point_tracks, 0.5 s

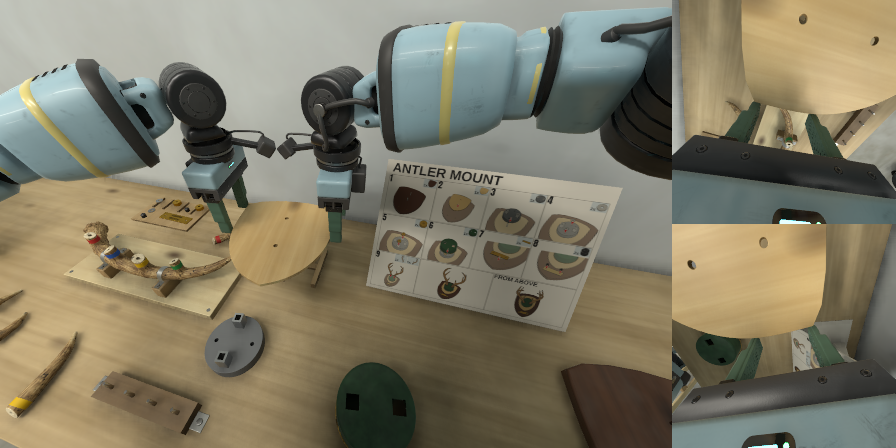R 4 -4 449, 2 75 66, 12 -66 74, 65. L -196 -20 465, -1 74 67, -12 67 -74, 64. Base. Head 0 42. Camera 1367, 0 -74 -67
0: (336.4, 162.1, 0.369)
1: (334.5, 236.9, 0.418)
2: (339.7, 207.0, 0.480)
10: (213.3, 155.0, 0.384)
11: (223.8, 227.4, 0.434)
12: (242.3, 199.7, 0.496)
base: (0.000, 0.000, 0.000)
head: (-0.001, 0.733)

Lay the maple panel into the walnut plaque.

0: (335.9, 161.6, 0.368)
1: (333.3, 236.5, 0.417)
2: (338.8, 206.7, 0.479)
10: (214.3, 154.6, 0.383)
11: (225.2, 227.3, 0.433)
12: (243.7, 199.6, 0.495)
base: (-0.007, -0.010, -0.056)
